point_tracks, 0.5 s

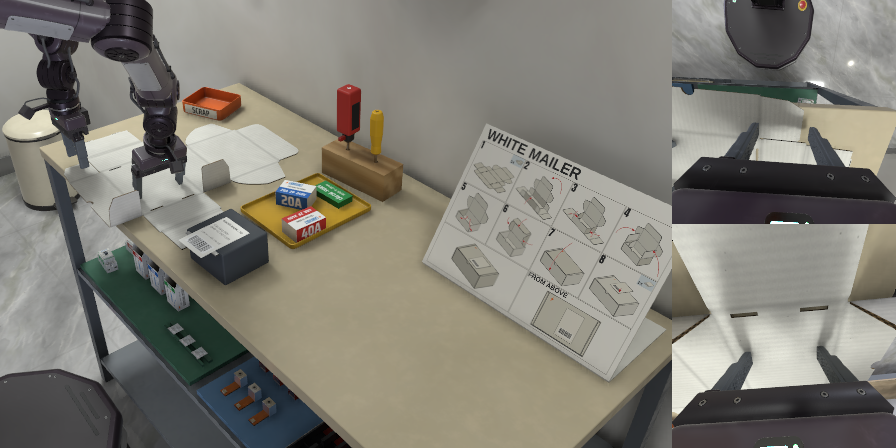R -407 -89 1625, -20 64 74, -78 35 -51, 92. L -617 -160 1686, 2 84 55, -62 -42 66, 70. Base. Camera 886, 1 -82 -58
0: (158.9, 147.2, 1.536)
1: (179.8, 176.7, 1.654)
2: (135.5, 192.6, 1.597)
10: (64.8, 109.5, 1.621)
11: (69.5, 149.4, 1.716)
12: (83.8, 162.8, 1.656)
base: (0.000, 0.000, 0.000)

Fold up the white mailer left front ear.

0: (159.7, 153.4, 1.545)
1: (180.7, 182.4, 1.663)
2: (136.6, 198.4, 1.606)
10: (68.4, 118.5, 1.635)
11: (72.6, 157.9, 1.730)
12: (86.9, 171.2, 1.670)
